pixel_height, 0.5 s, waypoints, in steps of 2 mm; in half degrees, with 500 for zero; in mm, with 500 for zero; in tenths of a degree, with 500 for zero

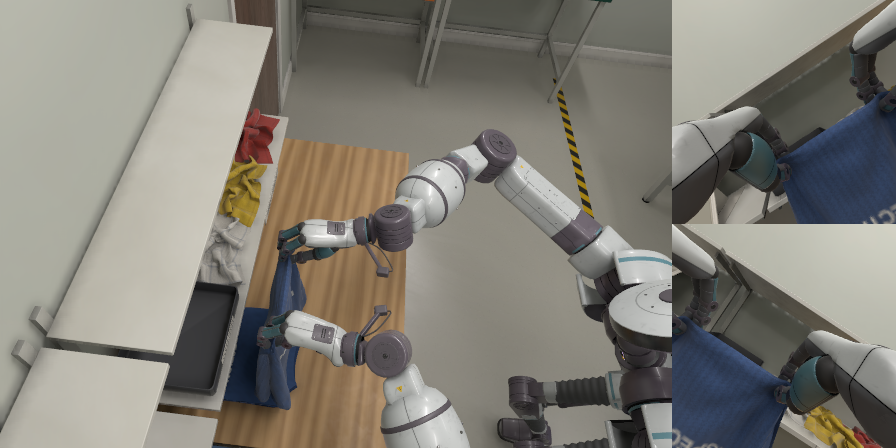R -40 1001 623, -62 78 0, -78 -62 1, 1, tips 25 51 152, 29 74 155, 6 70 153. L -60 1001 418, -61 79 12, 77 62 -15, 1, tips 21 -50 151, 30 -72 154, 5 -72 154. Base. Camera 2194, 5 81 58, 100 -7 0

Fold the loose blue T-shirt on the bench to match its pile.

R278254597500500500499t499519492i500484494m500494497 L262337597500500500499t503482493i499515494m500506497 B473500500
